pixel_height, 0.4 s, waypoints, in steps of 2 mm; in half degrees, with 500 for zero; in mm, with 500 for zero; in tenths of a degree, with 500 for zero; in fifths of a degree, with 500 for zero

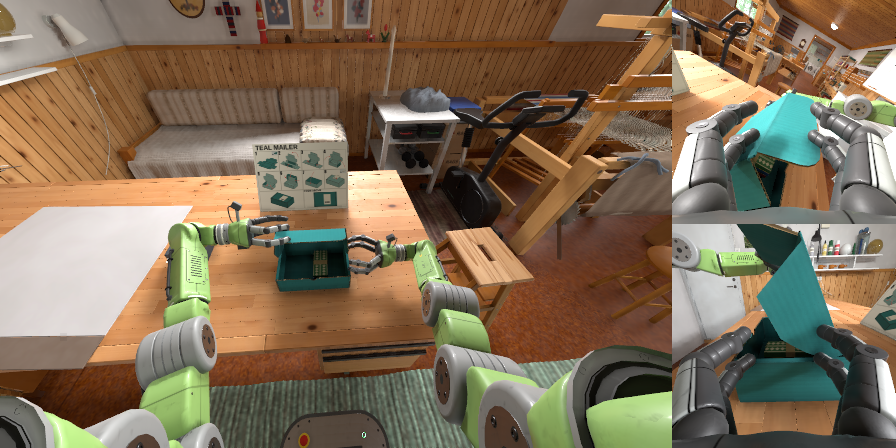R 52 613 469, -100 -3 -6, -6 0 100, 73, tips 19 -44 147, 18 45 147, -18 44 147, -18 -44 147. L -153 477 460, 97 10 23, 25 -43 -87, 58, tips 19 37 147, 18 -37 147, -18 -38 146, -18 38 146. Base. Head -4 45. Camera 1567, 0 71 71, 100 0 0

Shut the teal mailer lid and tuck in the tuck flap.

R350256471500499498499t500500500i500500500m500503500r500500499 L284242529550509511501t500500500i500499500m500501501r500498501 B500500500
